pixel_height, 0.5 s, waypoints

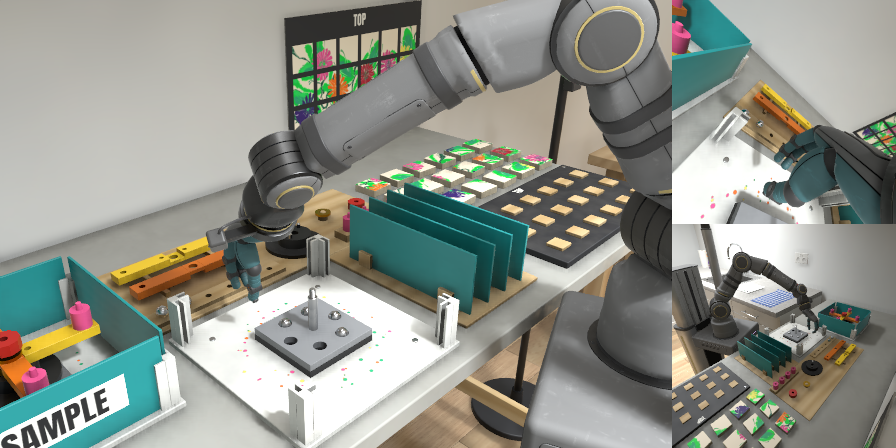R -114 418 690, 1 100 0, -49 0 87, 26, tips 13 20 105, 20 58 106, 6 59 105. Base. Camera 478, 0 43 90, 100 0 0

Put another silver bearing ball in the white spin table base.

R181272055500461501501t500500500i500499500m500500500 B500500500
